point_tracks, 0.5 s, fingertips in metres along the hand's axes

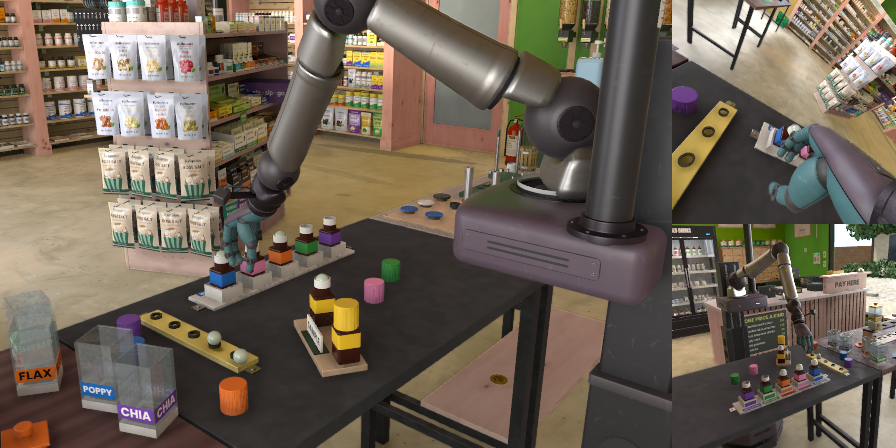R -185 75 1284, 0 95 30, -63 -23 74, 37, tips 15 21 124, 24 72 125, 6 72 125, -10 40 66, -21 39 60. Base. Camera 582, 0 -95 -30
0: (238.9, 202.7, 1.248)
1: (249.1, 265.1, 1.263)
2: (234.0, 257.2, 1.305)
3 thumb: (0.015, 0.021, 0.124)
4 index: (0.024, 0.072, 0.125)
5 middle: (0.006, 0.072, 0.125)
6 ring: (-0.010, 0.040, 0.066)
7 little: (-0.021, 0.039, 0.060)
base: (0.000, 0.000, 0.000)

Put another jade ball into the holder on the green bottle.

0: (212.4, 245.6, 1.144)
1: (223.5, 313.3, 1.159)
2: (209.1, 302.7, 1.202)
6 ring: (-0.010, 0.040, 0.065)
7 little: (-0.021, 0.039, 0.059)
